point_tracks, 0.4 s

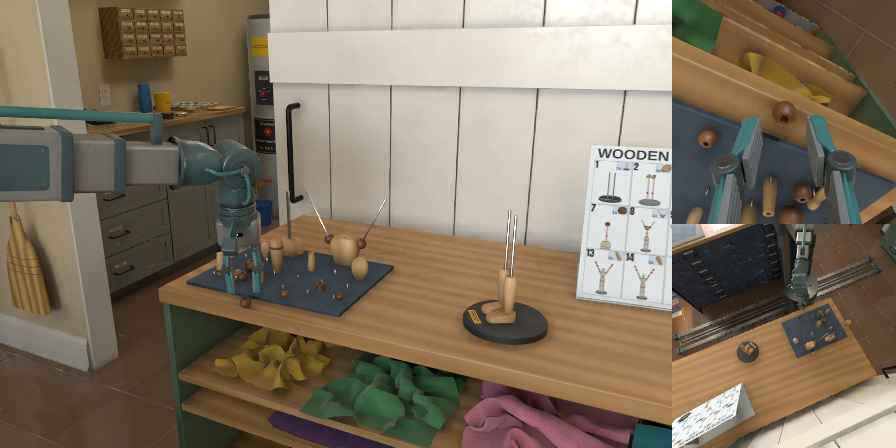R -168 107 1077, 1 91 41, -100 2 -3, 33. Base. Camera 474, -2 -95 -30
0: (237.8, 222.0, 1.027)
1: (257.5, 281.6, 1.078)
2: (228.2, 282.4, 1.076)
base: (0.000, 0.000, 0.000)

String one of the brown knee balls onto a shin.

0: (238.6, 239.8, 1.037)
1: (258.0, 298.0, 1.088)
2: (229.0, 298.9, 1.086)
